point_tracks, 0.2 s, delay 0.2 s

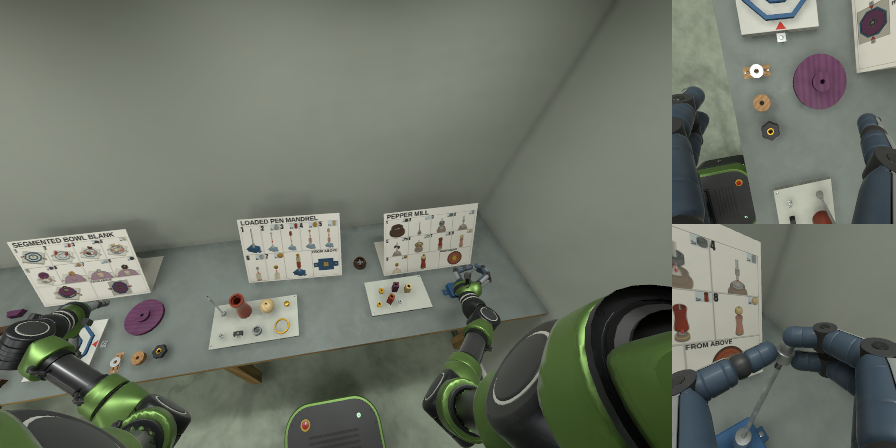R 527 159 946, 55 -62 55, 75 9 -66, 7, tips 0 -14 128, 12 8 130, -12 12 131. L -731 309 741, -36 51 78, 8 -81 57, 126, tips 0 75 145, 12 -74 147, -12 -74 147. Base. Camera 1037, 0 -64 -77
0: (465.8, 289.4, 0.879)
1: (470.3, 264.3, 0.955)
2: (478.2, 265.7, 0.937)
3: (0.000, -0.014, 0.128)
4: (0.012, 0.008, 0.130)
5: (-0.012, 0.012, 0.131)
10: (69.8, 318.6, 0.647)
11: (103.7, 302.7, 0.783)
12: (71.6, 354.7, 0.699)
13: (0.000, 0.075, 0.145)
14: (0.012, -0.074, 0.147)
15: (-0.012, -0.074, 0.147)
base: (0.000, 0.000, 0.000)

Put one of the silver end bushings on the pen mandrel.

0: (467.0, 287.4, 0.872)
1: (470.9, 264.6, 0.954)
2: (476.8, 265.4, 0.941)
3: (0.000, -0.012, 0.128)
4: (0.012, 0.007, 0.130)
5: (-0.012, 0.008, 0.129)
10: (69.7, 318.7, 0.647)
11: (103.6, 302.8, 0.783)
12: (71.5, 354.8, 0.699)
